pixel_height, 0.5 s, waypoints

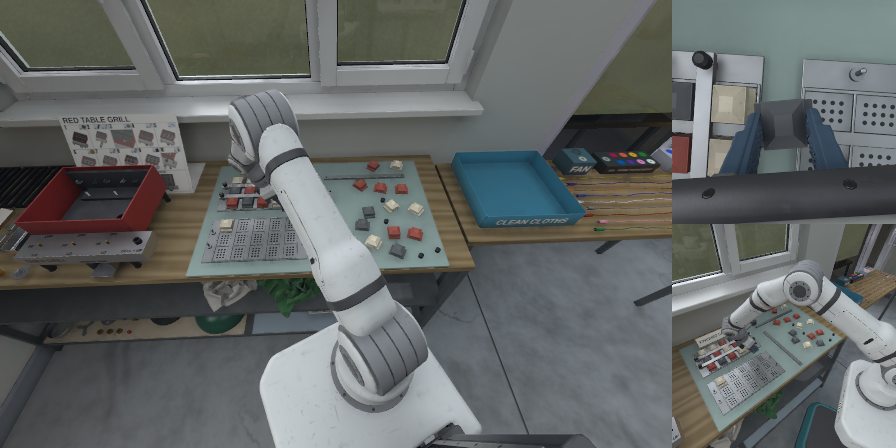R -179 708 653, 41 91 7, 19 -1 -98, 35. Base. Head -27 52. Camera 793, 0 79 62, 100 0 0

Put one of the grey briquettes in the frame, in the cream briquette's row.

R271213077501517497492 B500500500
